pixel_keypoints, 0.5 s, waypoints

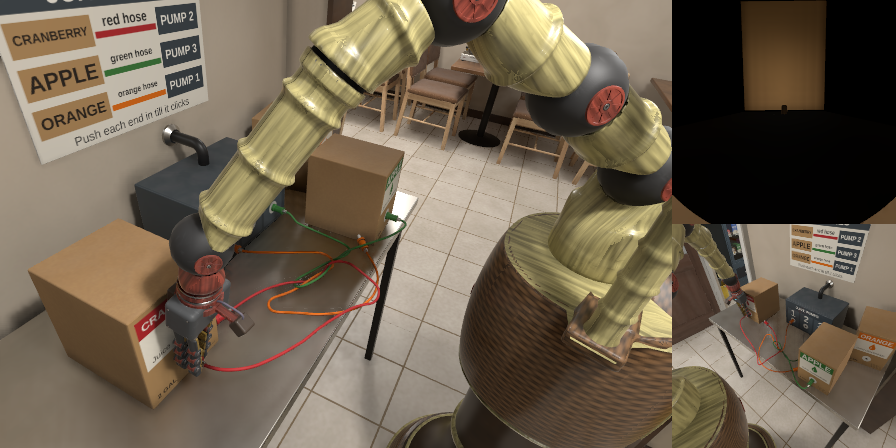R -246 230 704, -25 74 63, 41 -50 76, 18. Base. Camera 686, 9 -81 -58

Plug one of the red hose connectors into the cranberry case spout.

R361632499355700510363687490 B499500501
